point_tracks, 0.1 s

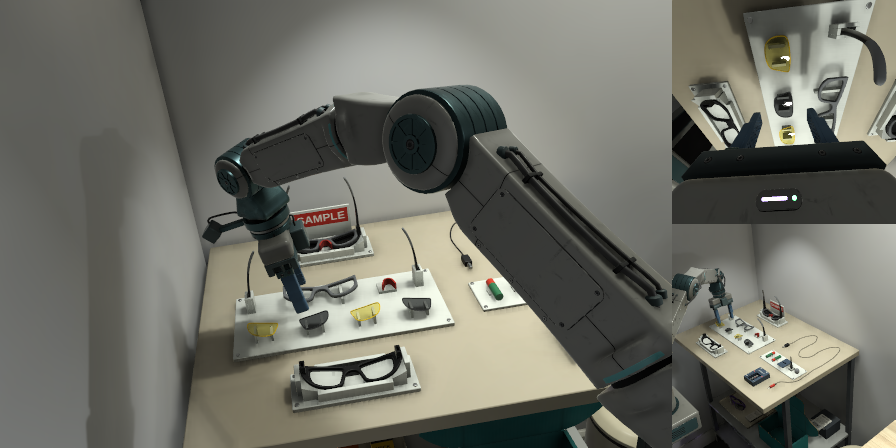R -59 107 961, 31 83 46, -11 -45 88, 65. Camera 621, -11 -88 -46
0: (271.2, 227.8, 0.905)
1: (299.6, 305.5, 0.923)
2: (296.6, 276.0, 0.998)

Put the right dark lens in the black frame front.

0: (275.4, 235.2, 0.911)
1: (303.3, 308.9, 0.937)
2: (300.4, 285.4, 0.996)
